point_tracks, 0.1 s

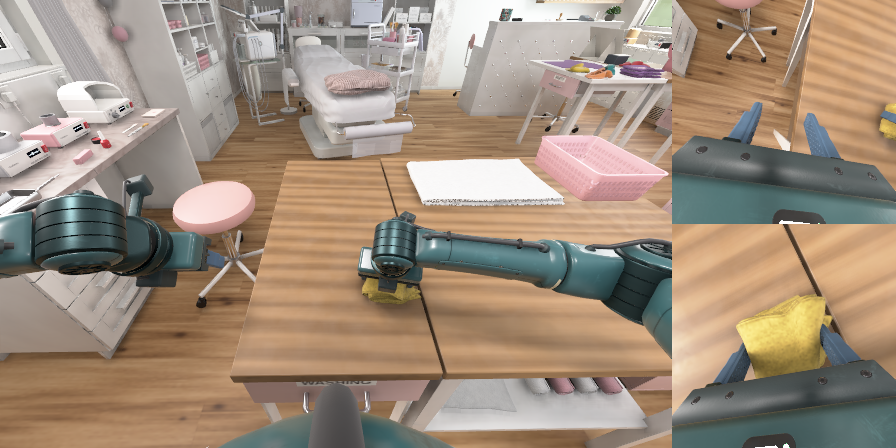R 110 118 579, 12 42 90, 97 13 -19, 87. L -234 64 453, 2 26 96, 100 -1 -1, 60. Base. Head 0 40. Camera 1281, 0 -77 -64
0: (389.6, 261.5, 0.471)
1: (361.5, 273.2, 0.589)
2: (411.3, 281.7, 0.569)
10: (148.1, 248.9, 0.337)
11: (220.3, 260.7, 0.453)
12: (173.7, 261.3, 0.453)
base: (0.000, 0.000, 0.000)
head: (0.002, 0.700)

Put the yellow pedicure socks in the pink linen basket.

0: (390.0, 262.2, 0.471)
1: (363.4, 274.0, 0.589)
2: (409.0, 281.8, 0.571)
10: (148.3, 248.8, 0.338)
11: (220.4, 260.6, 0.453)
12: (173.7, 261.2, 0.454)
